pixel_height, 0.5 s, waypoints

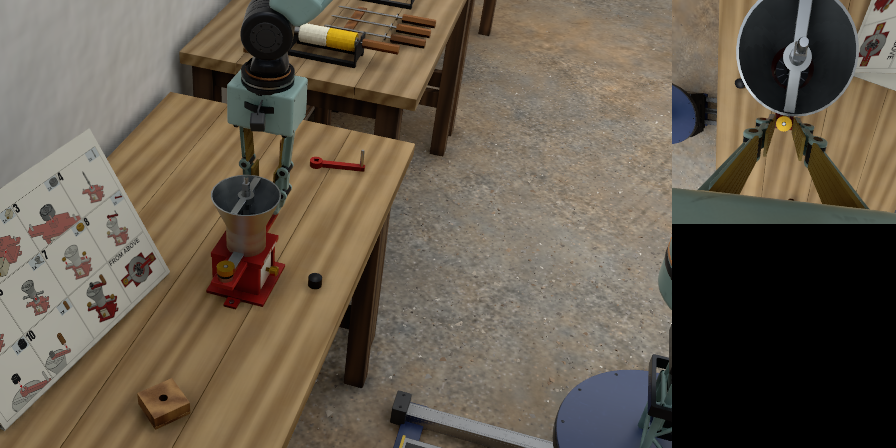R -72 954 1304, 0 100 -1, -96 0 29, 34. Camera 1078, 4 61 79, 100 -6 0

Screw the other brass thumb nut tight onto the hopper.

R264196124501507499485
